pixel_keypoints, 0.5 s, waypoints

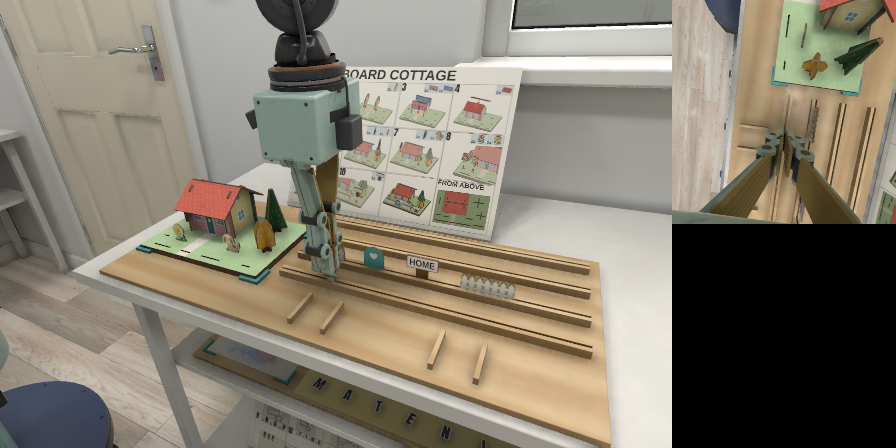R -17 48 595, 7 88 47, 46 -44 77, 2. Base. Camera 382, -6 -88 -47

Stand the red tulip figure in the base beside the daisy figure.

R422363513431487515437479509 B500500500
